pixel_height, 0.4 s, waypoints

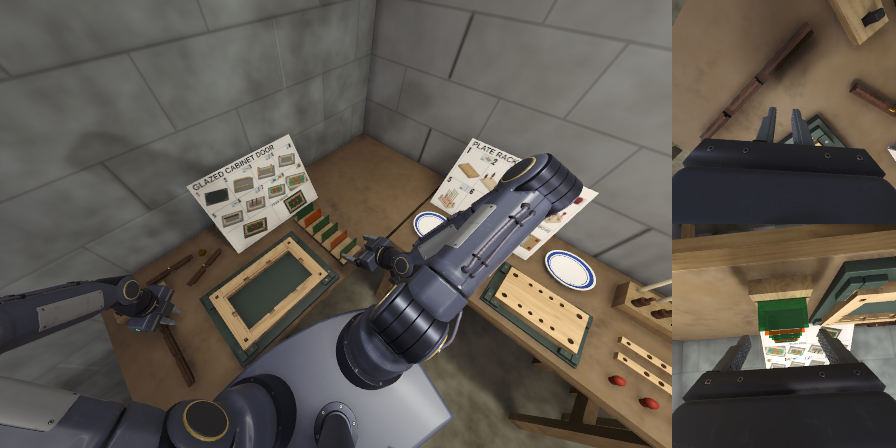R 70 683 392, -58 57 58, -71 0 -71, 98. L -494 718 169, 0 100 1, 5 -1 100, 22. Base. Camera 768, 0 81 58, 100 0 0

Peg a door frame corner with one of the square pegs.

L134311052500426499500 B500500500
